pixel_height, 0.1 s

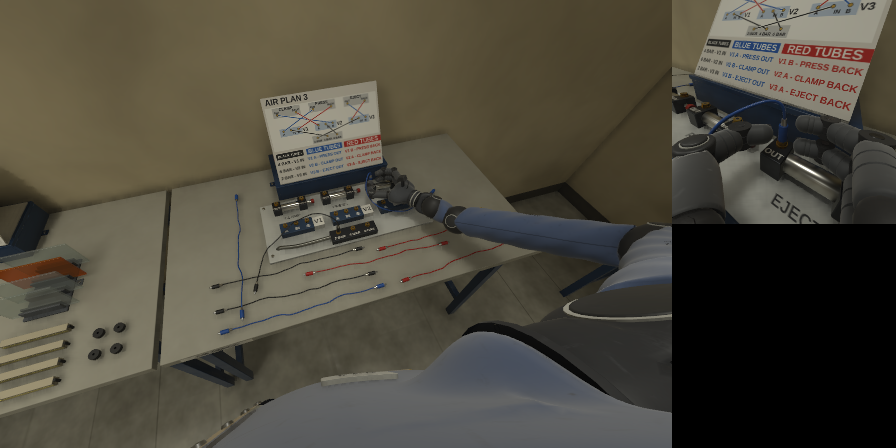R 140 764 784, -71 16 68, 69 -4 73, 24, tips 0 -24 158, 15 23 160, -15 23 160. Base. Head -16 53. Camera 829, 0 80 59, 100 0 0

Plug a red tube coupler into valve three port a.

R380181073500500500500i500500501m500500500 B500500500 E500500
